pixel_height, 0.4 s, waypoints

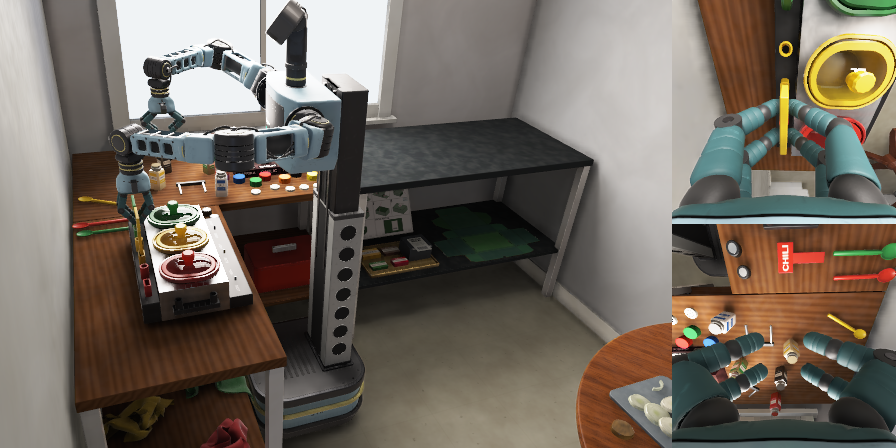R -529 733 1836, 0 100 0, -93 0 -36, 34, tips 19 -25 109, 19 25 109, -19 25 109, -19 -25 109. L -490 790 1377, -1 100 -1, 93 1 38, 1, tips 19 9 130, 19 -9 130, -19 -9 130, -19 8 130. Base. Camera 1013, 3 49 87, 100 -6 0

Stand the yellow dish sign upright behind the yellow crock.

R163133279t500500500i500500500m500499500r500500500 L136217217500500500499t500479488i500534476m500534475r500465475 B500500500
